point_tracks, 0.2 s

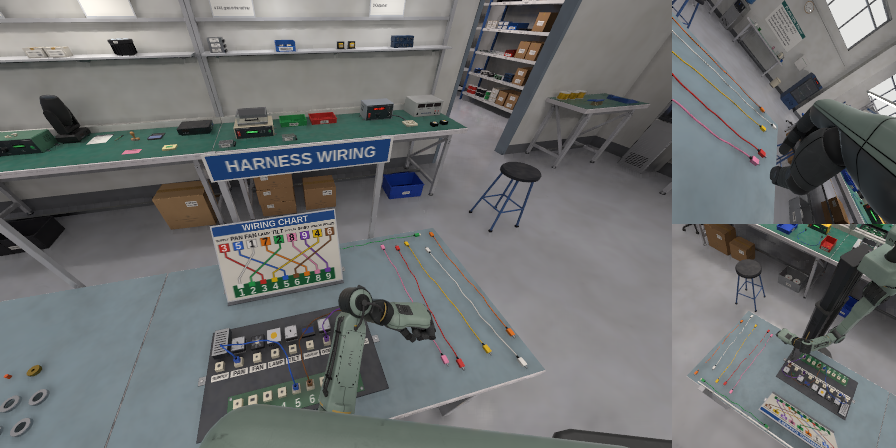R 249 331 708, 38 82 44, 92 -37 -11, 11, tips 19 35 148, 20 78 150, 8 52 90, -13 48 80. Base. Head -85 42. Camera 1661, 0 -74 -67
0: (408.1, 307.1, 0.656)
1: (413.0, 335.2, 0.710)
2: (422.9, 331.9, 0.706)
3: (0.019, 0.035, 0.148)
4: (0.020, 0.078, 0.150)
5: (0.008, 0.052, 0.090)
6: (-0.013, 0.048, 0.080)
base: (0.000, 0.000, 0.000)
head: (-1.479, 0.732)

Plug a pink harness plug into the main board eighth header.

0: (418.8, 302.1, 0.691)
1: (425.3, 336.4, 0.719)
2: (435.0, 332.9, 0.717)
3: (0.019, 0.034, 0.148)
4: (0.020, 0.077, 0.150)
6: (-0.013, 0.049, 0.079)
head: (-1.477, 0.732)
